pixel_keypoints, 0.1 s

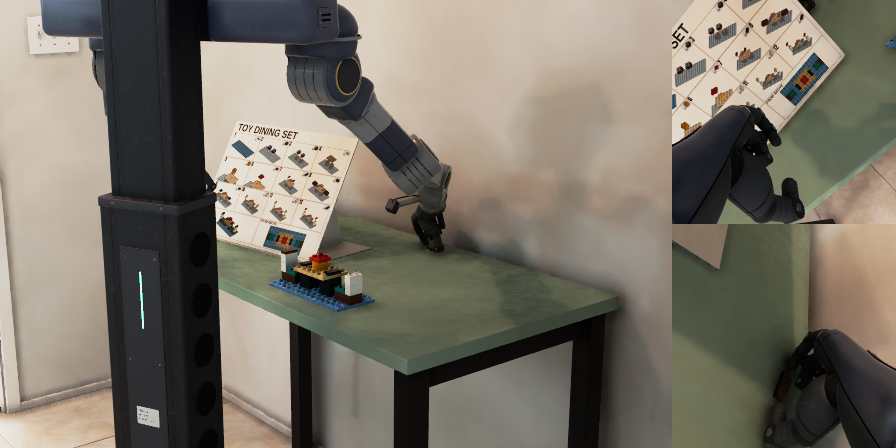R 225 60 2438, 31 90 32, -31 -23 92, 26, tips 16 18 107, 17 75 107, 6 43 74, -10 40 66, -22 39 59. L -326 -41 2330, 1 97 24, -88 12 -45, 25, tips 16 -19 106, 17 -75 108, 6 -43 74, -10 -40 66, -21 -39 60. Base. Camera 1413, -1 -97 -24

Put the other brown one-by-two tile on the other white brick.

R581469500599540501592534498t501502500i500499501m500501499l500500500 L352392500344473499364469501t500500501i500500500m500500500r500500500l500500500 B500500500
